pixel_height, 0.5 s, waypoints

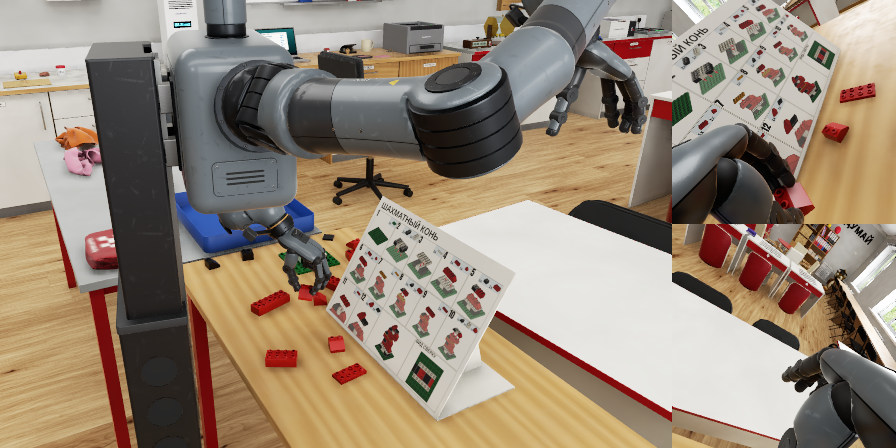R 382 227 888, 1 100 0, 95 -1 30, 96, tips 17 -13 122, 29 106 123, 6 107 125, -18 107 121. L -64 674 1172, 0 100 0, -98 0 22, 23, tips 17 -27 123, 25 -64 124, 6 -68 125, -13 -41 58. Base. Camera 760, 0 40 91, 100 0 0

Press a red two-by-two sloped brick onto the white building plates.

R587124534500500501500 L305257115500579500485t502472490i499511496m500518492r500500499 B500500500
